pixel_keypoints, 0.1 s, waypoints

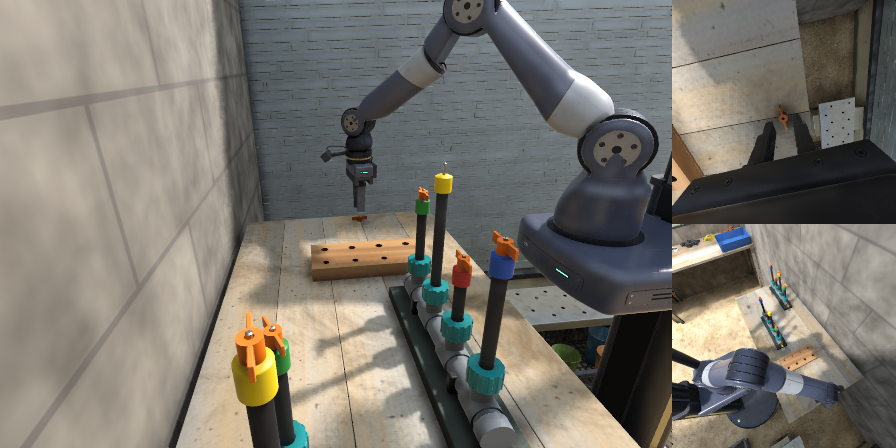R 63 -51 1021, 3 92 39, -19 -38 91, 27. Base. Camera 401, -4 -92 -39

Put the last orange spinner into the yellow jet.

R522406499524475499520466499 B501500500
